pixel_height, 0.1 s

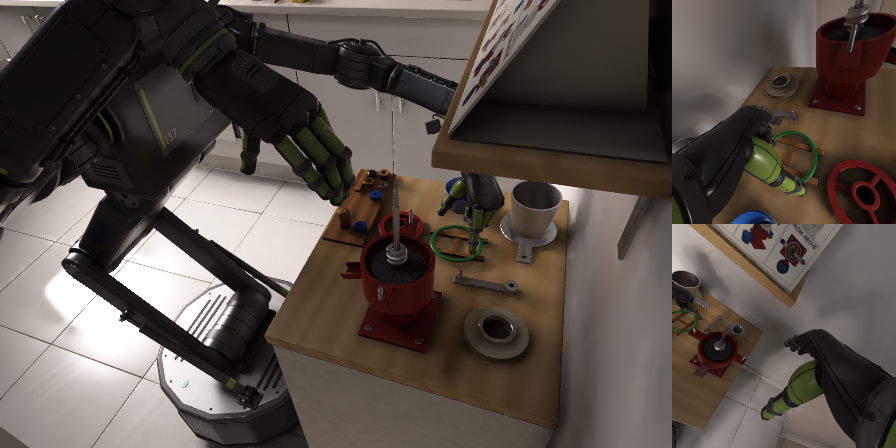R -75 293 404, 0 100 0, 93 0 -37, 96, tips 15 -12 123, 21 106 124, 4 106 125, -13 107 122, -28 104 102. L 172 638 649, -36 93 -12, -33 0 94, 72, tips 15 12 123, 15 -105 124, 6 -44 74, -10 -40 66, -21 -39 59. Base. Camera 686, -7 68 73, 99 10 0

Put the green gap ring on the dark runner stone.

R293172393500500500500 L458229043501501499500t500500500i500500500m500500500r500500500l500500500 B500500500
